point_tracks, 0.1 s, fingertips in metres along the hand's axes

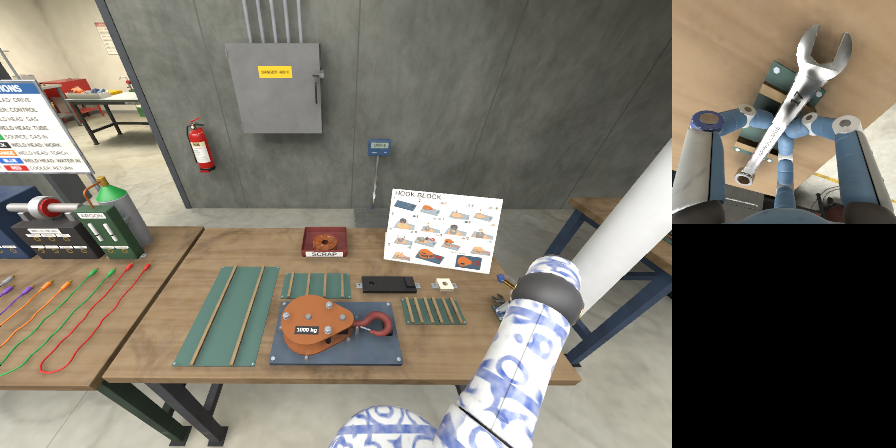R 590 319 822, -1 79 61, 100 2 -2, 12, tips 0 -21 133, 6 7 129, -9 8 130. Base. Camera 745, 0 -80 -60
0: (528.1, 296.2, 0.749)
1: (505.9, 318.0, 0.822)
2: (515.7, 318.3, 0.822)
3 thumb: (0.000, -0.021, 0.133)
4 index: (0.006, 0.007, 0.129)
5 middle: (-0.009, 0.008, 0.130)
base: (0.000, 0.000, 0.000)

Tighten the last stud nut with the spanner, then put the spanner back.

0: (528.3, 296.2, 0.749)
1: (507.9, 318.0, 0.822)
2: (513.9, 318.2, 0.822)
3 thumb: (0.000, -0.015, 0.130)
4 index: (0.005, 0.003, 0.128)
5 middle: (-0.008, 0.004, 0.128)
